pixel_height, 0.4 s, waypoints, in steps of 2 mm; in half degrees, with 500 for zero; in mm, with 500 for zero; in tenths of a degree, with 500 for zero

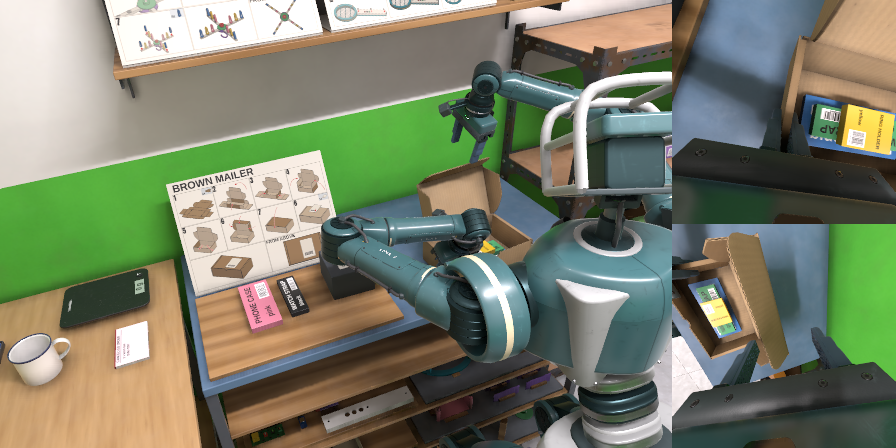R 285 568 1190, -12 95 30, -40 -32 86, 74. L 210 810 1018, -21 87 46, 91 0 41, 9. Base. Camera 1630, -5 54 84, 100 8 0

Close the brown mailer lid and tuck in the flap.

R457146526477501490500 L443266407500501500491 B500500500
